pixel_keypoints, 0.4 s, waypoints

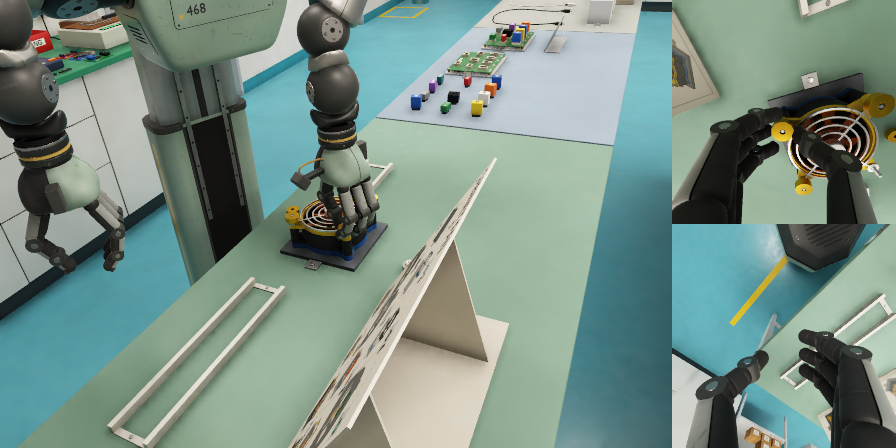R -337 44 735, 8 83 55, 93 -26 27, 35, tips 0 -27 145, 23 25 147, 0 25 147, -23 24 147. L 16 -1 908, 9 85 52, -65 -35 67, 20, tips 0 18 145, 23 -11 145, 0 -20 147, -23 -12 145. Base. Camera 573, -8 -84 -54

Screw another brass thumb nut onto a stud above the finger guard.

R222431500234555501272539499t500500500i500500500m500500499r500500500 L501402495498494495519505497t500502500i500497500m500499500r500497500 B500500500
